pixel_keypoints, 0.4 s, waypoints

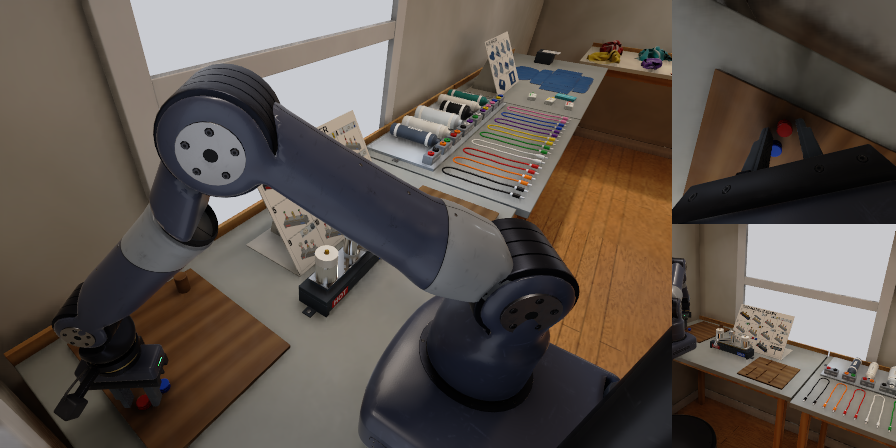R -329 295 623, -3 79 61, -100 2 -8, 35. Base. Camera 655, 3 -79 -61

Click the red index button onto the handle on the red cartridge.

R284701505 B500500500
